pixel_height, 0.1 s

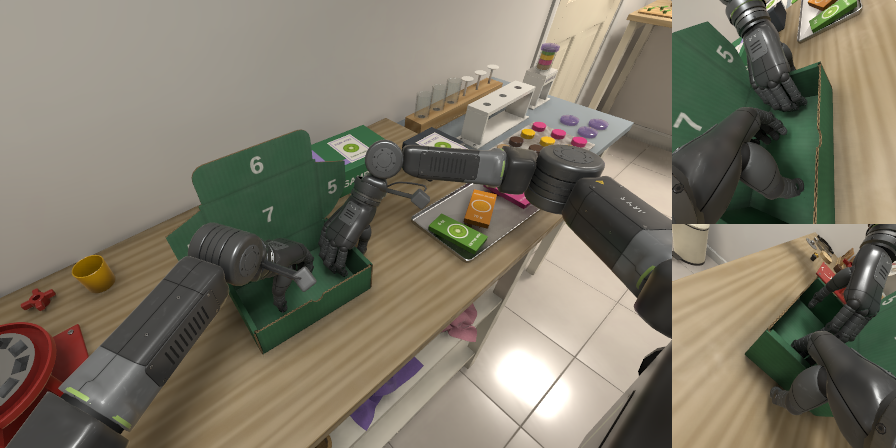R 8 566 463, 0 100 0, -72 0 -69, 31, tips 15 26 124, 21 72 125, 4 73 125, -12 73 122, -27 75 110. L -98 535 381, 0 100 -2, -41 -2 -91, 68, tips 15 -5 124, 21 -88 125, 4 -88 125, -13 -88 122, -27 -89 109. Base. Camera 585, -3 70 71, 100 4 0

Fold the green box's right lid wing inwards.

R350261018500500500499t501499501i500500500m500499500r500500500l500500500 L295296019501501501499t500500500i500500500m500500500r500500500l499498499 B500500500
